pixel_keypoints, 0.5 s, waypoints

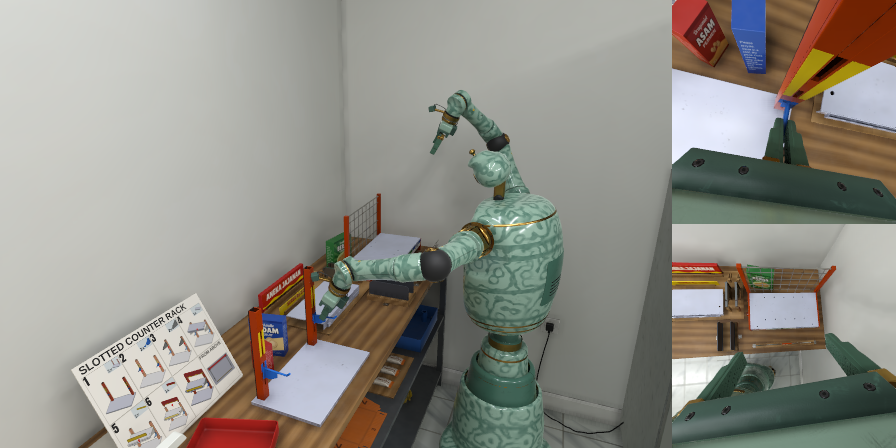R 418 -330 1912, -34 74 58, 28 -51 82, 110. L -41 308 1514, -37 78 51, 43 -35 84, 4. Base. Camera 900, -3 -95 -31

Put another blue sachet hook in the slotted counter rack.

R611346501595391501598374501 L500597505488633501486636507 B500500500
